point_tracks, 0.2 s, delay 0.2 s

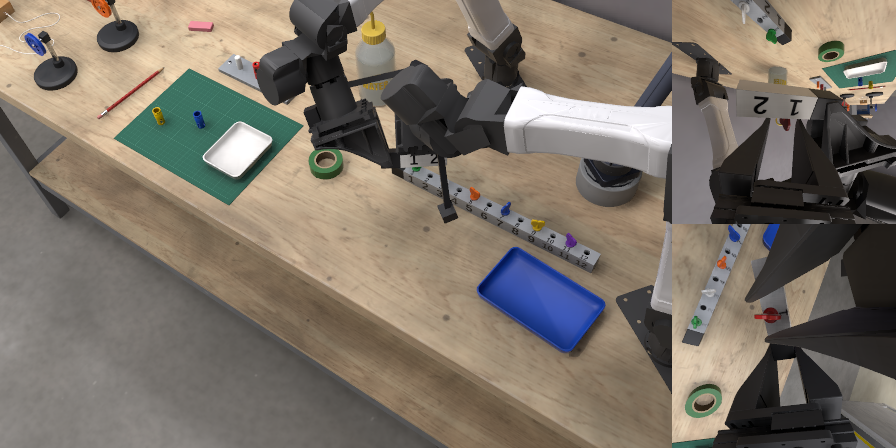R 78 -101 1155, 35 88 33, -5 37 -93, 24. L 116 -131 1144, -16 -32 93, -98 12 -13, 32. Camera 1070, -10 -56 -82
0: (359.2, 83.0, 1.115)
1: (385.7, 152.5, 1.175)
2: (386.2, 160.9, 1.134)
10: (434.6, 155.1, 1.032)
11: (395.1, 137.9, 1.140)
12: (428.8, 134.3, 1.147)

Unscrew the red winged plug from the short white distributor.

0: (358.9, 83.9, 1.114)
1: (385.8, 153.8, 1.171)
2: (386.8, 160.4, 1.139)
10: (432.1, 154.5, 1.031)
11: (396.3, 136.5, 1.141)
12: (430.0, 133.2, 1.146)
